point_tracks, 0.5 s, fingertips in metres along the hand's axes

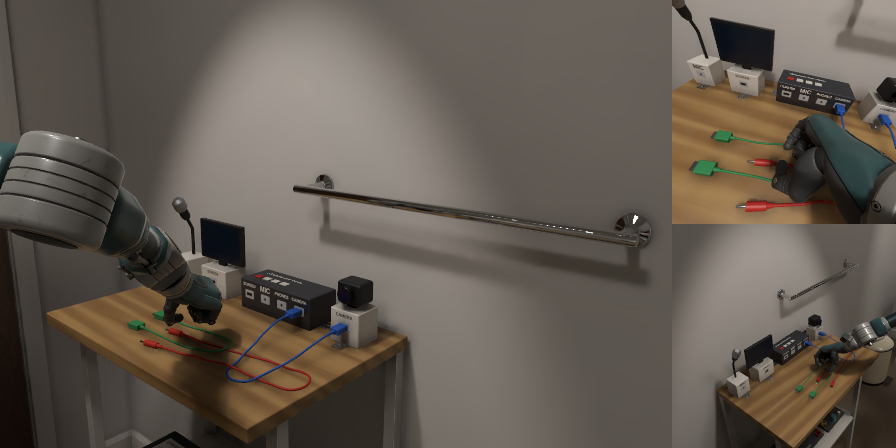R -275 178 1021, -33 78 53, 72 -15 68, 8, tips 17 31 107, 18 64 108, 6 43 74, -10 40 66, -21 39 59. Base. Camera 441, 1 -97 -22
0: (198.8, 271.8, 0.958)
1: (178.9, 321.9, 1.011)
2: (192.6, 317.8, 1.030)
3 thumb: (0.017, 0.031, 0.107)
4 index: (0.018, 0.064, 0.108)
5 middle: (0.006, 0.043, 0.074)
6 ring: (-0.010, 0.040, 0.066)
7 little: (-0.021, 0.039, 0.059)
base: (0.000, 0.000, 0.000)

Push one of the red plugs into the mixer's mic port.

0: (195.2, 273.9, 0.959)
1: (174.7, 324.1, 1.011)
2: (188.5, 319.8, 1.031)
3 thumb: (0.017, 0.030, 0.107)
5 middle: (0.006, 0.044, 0.074)
